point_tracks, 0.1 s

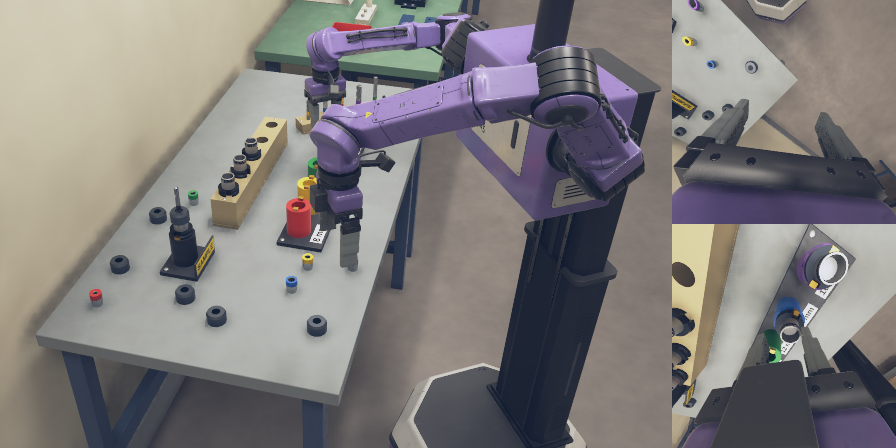R -28 -262 1978, -2 80 59, 91 -24 35, 48. L 3 29 1309, -2 80 60, 33 57 -75, 94. Base. Camera 1125, 1 -80 -60
0: (324.3, 78.7, 1.907)
1: (311.9, 123.9, 1.967)
2: (335.9, 118.9, 1.990)
10: (338.2, 181.0, 1.237)
11: (348.5, 260.0, 1.266)
12: (326.2, 220.9, 1.352)
base: (0.000, 0.000, 0.000)

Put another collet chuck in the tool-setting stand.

0: (300.3, 72.2, 1.881)
1: (287.1, 116.8, 1.947)
2: (314.5, 114.5, 1.959)
10: (337.6, 181.2, 1.238)
11: (347.9, 260.1, 1.266)
12: (325.6, 221.1, 1.352)
